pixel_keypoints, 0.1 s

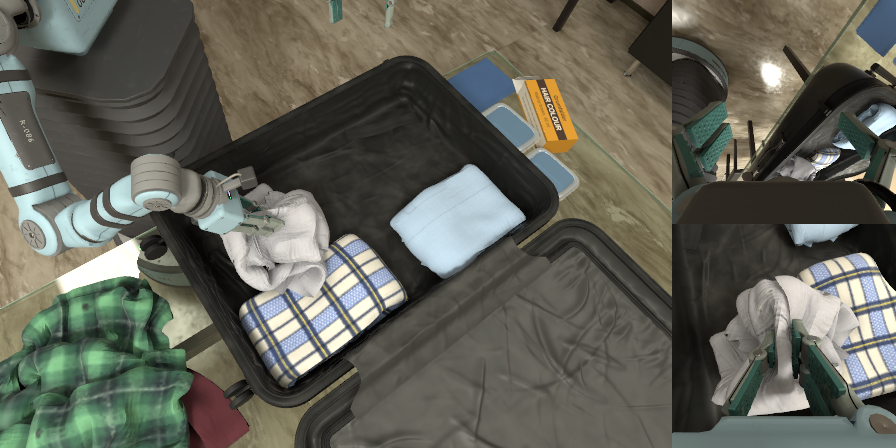R -122 -7 779, 51 21 83, 33 84 -42, 15. L 59 -457 1002, 4 77 63, 88 28 -39, 120. Camera 858, 3 -43 -90

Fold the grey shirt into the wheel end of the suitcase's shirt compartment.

R388482557433495547436513552 L524125501
